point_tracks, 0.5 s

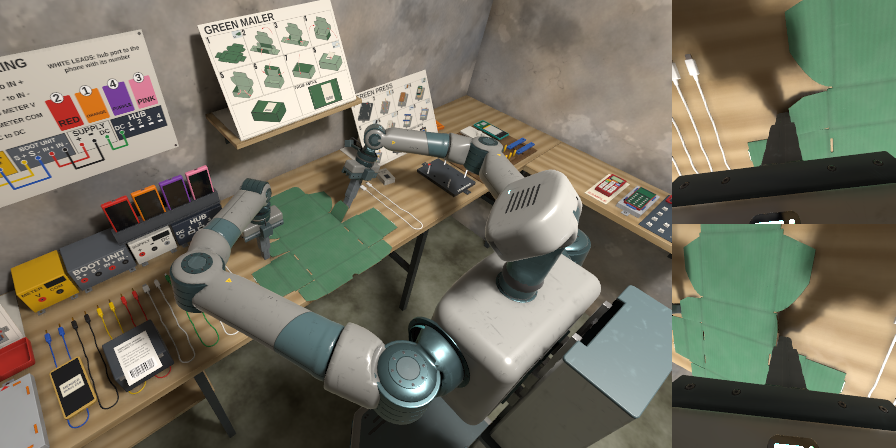R 37 -68 1333, -34 81 47, 71 -10 69, 0. L -225 97 1213, -3 70 71, 79 -42 44, 0. Base. Camera 951, 2 -70 -71
0: (358.1, 173.7, 1.277)
1: (343.5, 203.8, 1.327)
2: (347.5, 203.4, 1.340)
10: (260.2, 227.2, 1.127)
11: (267.2, 251.9, 1.217)
12: (261.7, 254.8, 1.208)
base: (0.000, 0.000, 0.000)

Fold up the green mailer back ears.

0: (342.8, 182.6, 1.252)
1: (328.5, 212.9, 1.302)
2: (332.8, 212.4, 1.316)
10: (260.4, 227.2, 1.127)
11: (267.4, 251.8, 1.217)
12: (261.9, 254.7, 1.208)
base: (0.000, 0.000, -0.001)
